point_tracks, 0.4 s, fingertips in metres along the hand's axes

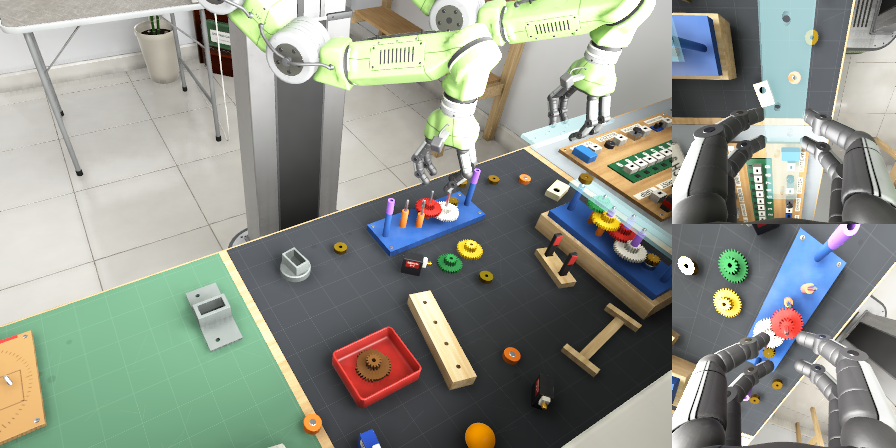R 204 -90 958, -5 73 69, -87 -36 32, 28, tips 19 -23 146, 18 22 146, -18 20 146, -18 -20 146. L 498 -208 1045, -6 73 68, -48 -62 62, 38, tips 19 26 146, 18 -27 146, -18 -27 145, -18 27 145. Base. Camera 688, 6 -72 -69
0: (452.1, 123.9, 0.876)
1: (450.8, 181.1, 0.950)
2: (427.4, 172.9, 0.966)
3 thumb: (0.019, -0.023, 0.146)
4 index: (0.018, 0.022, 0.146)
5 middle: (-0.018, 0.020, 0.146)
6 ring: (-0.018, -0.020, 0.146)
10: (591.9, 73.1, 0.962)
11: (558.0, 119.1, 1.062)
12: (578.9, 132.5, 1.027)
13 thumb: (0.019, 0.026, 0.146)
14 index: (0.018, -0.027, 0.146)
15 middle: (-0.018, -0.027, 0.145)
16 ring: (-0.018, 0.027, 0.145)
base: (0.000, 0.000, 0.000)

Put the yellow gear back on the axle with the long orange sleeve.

0: (479.7, 145.8, 0.849)
1: (473.3, 206.2, 0.917)
2: (456.6, 189.7, 0.950)
3 thumb: (0.019, -0.024, 0.146)
4 index: (0.018, 0.024, 0.147)
5 middle: (-0.018, 0.023, 0.146)
6 ring: (-0.018, -0.024, 0.146)
10: (592.0, 73.1, 0.962)
11: (560.8, 120.8, 1.057)
12: (576.3, 130.8, 1.031)
13 thumb: (0.019, 0.004, 0.137)
14 index: (0.018, 0.007, 0.131)
15 middle: (-0.018, 0.007, 0.132)
16 ring: (-0.018, -0.007, 0.130)
